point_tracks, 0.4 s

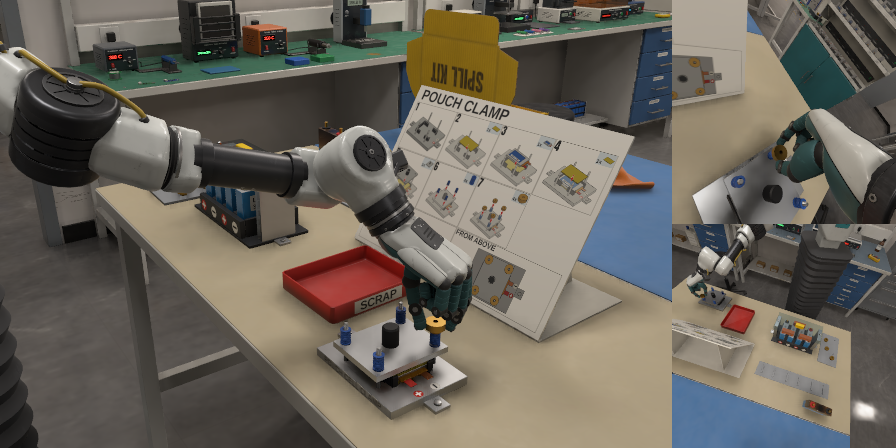R 124 119 830, 1 92 40, 91 15 -38, 9, tips 8 29 125, 21 63 126, 6 44 70, -10 41 62, -22 41 57. Base. Camera 514, -1 -92 -40
0: (440.5, 230.3, 0.783)
1: (424.2, 316.6, 0.836)
2: (447.1, 321.5, 0.825)
3: (0.008, 0.029, 0.125)
4: (0.021, 0.063, 0.126)
5: (0.006, 0.044, 0.070)
6: (-0.010, 0.041, 0.062)
7: (-0.022, 0.041, 0.057)
base: (0.000, 0.000, 0.000)

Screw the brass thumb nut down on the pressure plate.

0: (440.3, 229.9, 0.783)
1: (423.3, 316.0, 0.836)
2: (447.8, 321.3, 0.825)
3: (0.015, 0.026, 0.124)
4: (0.015, 0.066, 0.126)
7: (-0.021, 0.041, 0.057)
